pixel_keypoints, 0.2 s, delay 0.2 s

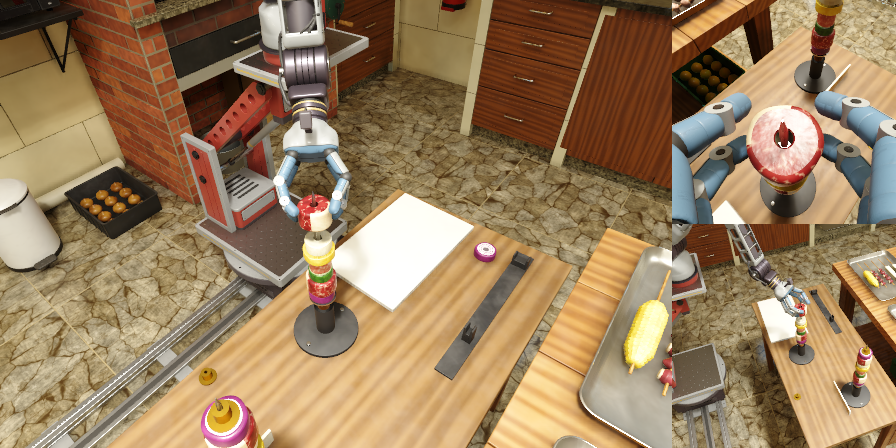R -35 -23 736, 6 98 -20, -100 6 1, 46, tips 19 -31 146, 18 31 146, -18 32 147, -18 -32 147. Base. Camera 826, -4 -74 -68

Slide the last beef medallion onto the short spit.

R476402532499501533459504533t500500500i500500500m500488498r500512498 B500500500
